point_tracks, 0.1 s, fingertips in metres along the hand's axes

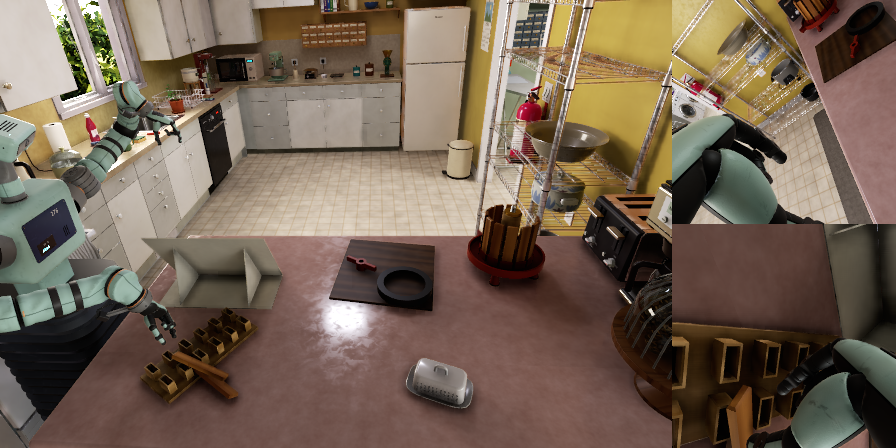R -449 303 1059, 48 88 -3, 12 -3 99, 26, tips 13 13 105, 13 65 105, 5 37 62. L -607 -302 1445, 5 86 50, -97 16 -18, 39, tips 13 -4 105, 13 -75 105, 5 -36 62. Base. Camera 879, -5 -87 -50
0: (146.5, 296.7, 1.062)
1: (162.5, 339.1, 1.036)
2: (171.7, 333.7, 1.081)
3 thumb: (0.013, 0.013, 0.105)
4 index: (0.013, 0.065, 0.105)
5 middle: (0.005, 0.037, 0.062)
10: (159.7, 107.0, 1.385)
11: (160.2, 141.2, 1.440)
12: (177.0, 139.2, 1.450)
13 thumb: (0.013, -0.004, 0.105)
14 index: (0.013, -0.075, 0.105)
15 middle: (0.005, -0.036, 0.062)
base: (0.000, 0.000, 0.000)

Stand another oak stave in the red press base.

0: (150.0, 301.1, 1.071)
1: (165.6, 343.4, 1.044)
2: (174.7, 338.0, 1.090)
3 thumb: (0.013, 0.012, 0.105)
5 middle: (0.005, 0.037, 0.063)
10: (159.8, 107.0, 1.385)
11: (160.4, 141.2, 1.440)
12: (177.2, 139.2, 1.451)
15 middle: (0.005, -0.037, 0.062)
